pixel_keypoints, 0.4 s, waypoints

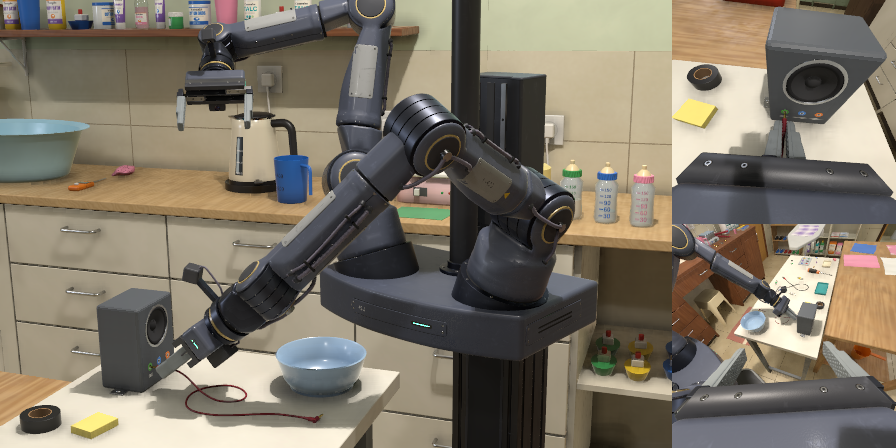R -224 -187 1729, 5 76 -65, -100 3 -4, 110. L -257 219 1441, -71 56 42, 35 -23 91, 6. Camera 1404, -2 -97 -23

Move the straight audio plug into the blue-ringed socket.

R380283500413345500343348500 L395651498347708497339715500
